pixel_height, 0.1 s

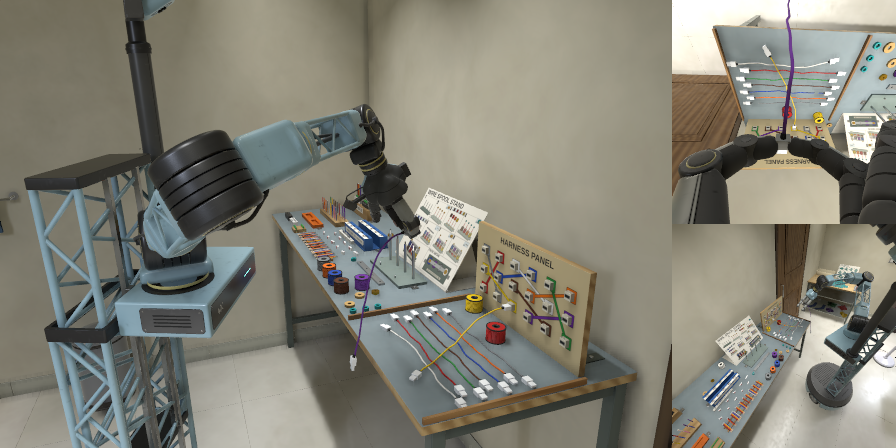R 155 354 1094, 43 89 18, -29 -5 96, 11, tips 0 -19 158, 30 123 159, 0 15 160, -30 121 160. Base. Camera 719, -1 29 96, 100 4 0

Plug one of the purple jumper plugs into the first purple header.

R425238336501498501489t500513493i500503497m500479487r500505495 B500500500
